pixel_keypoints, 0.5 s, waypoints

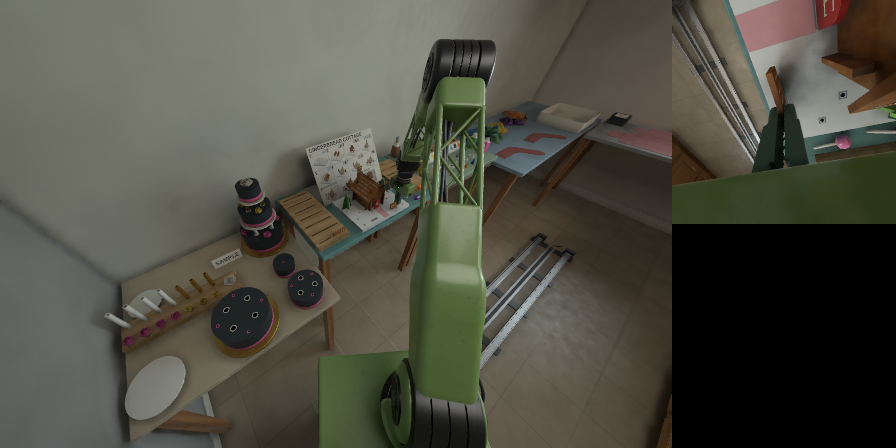R 310 -103 1136, 0 70 71, -59 -58 57, 5. Base. Camera 1632, 0 -70 -71

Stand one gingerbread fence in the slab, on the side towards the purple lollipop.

R565442509560472512559470505 B500500500
